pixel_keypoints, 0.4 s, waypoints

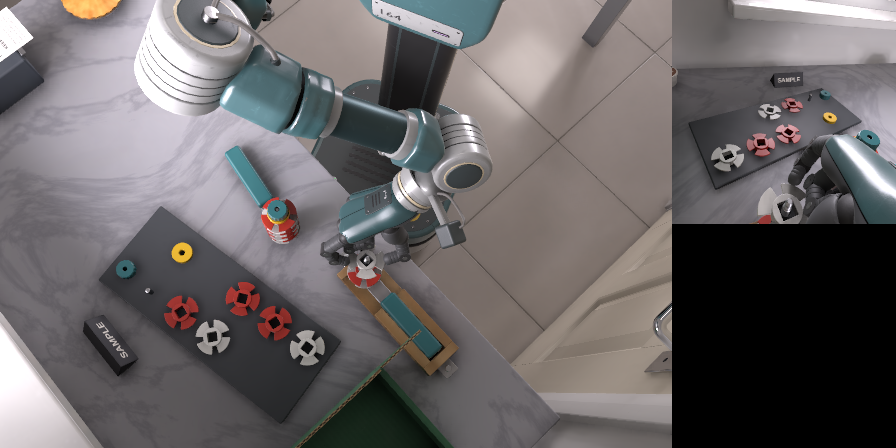R 43 56 887, 2 63 77, -100 3 0, 29, tips 15 17 107, 17 78 108, 6 45 63, -11 43 56, -22 42 50. Camera 981, -1 -25 -97

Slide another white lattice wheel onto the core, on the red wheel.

R530479522541560519517562519t499507498i500492498m500500500r500500500l501499501
